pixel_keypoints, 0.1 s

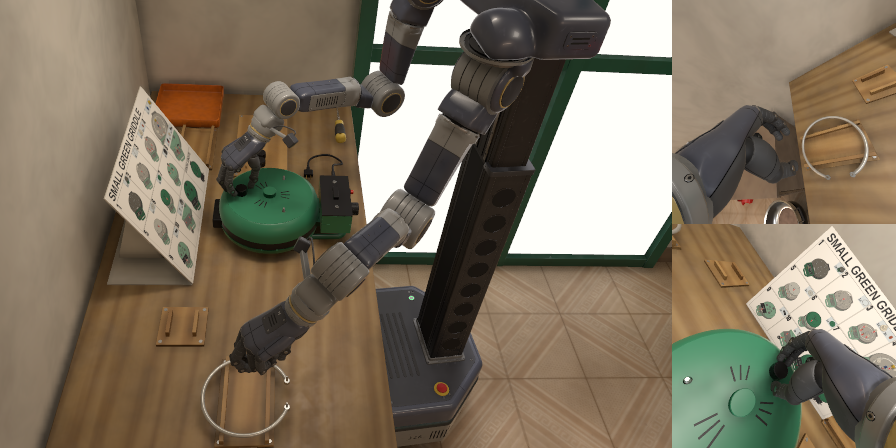R -230 -91 1468, -7 72 69, -86 31 -41, 32, tips 15 23 125, 24 70 126, 6 70 125, -10 40 65, -21 39 59. L -122 229 1027, -8 72 69, 94 -17 28, 42, tips 15 -18 124, 23 -75 126, 6 -75 125, -10 -40 66, -21 -39 60. Base. Camera 1092, 8 -72 -69

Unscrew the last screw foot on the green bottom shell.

R404385500415444495397444505t500500500i500500500m500501499r500500500l500500500 L428634500446692501408705499t500500500i500500500m500500500r500500500l500500499 B500500500
